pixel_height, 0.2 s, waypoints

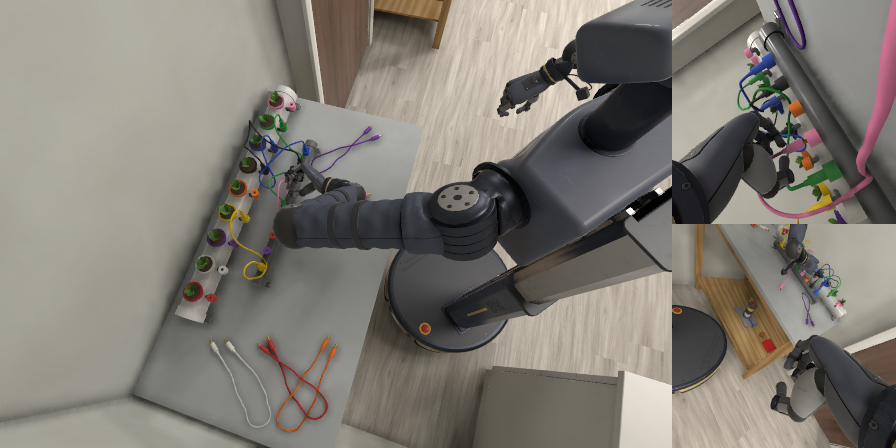R 473 966 677, 0 100 0, -98 0 -21, 12, tips 18 28 107, 18 66 108, 6 44 74, -10 41 66, -21 39 60. L -210 1002 477, -96 17 -21, 21 0 -98, 6, tips 16 -32 105, 18 -61 108, 7 -45 63, -10 -43 56, -22 -42 51. Base. Camera 1106, -5 94 33, 100 5 0

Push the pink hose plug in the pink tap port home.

R510113140500500500499t500500500i500499500m500500500r500500499l500500500 L283184104500500501499t501500500i500498500m500500506r500502506l501502505 B500500499
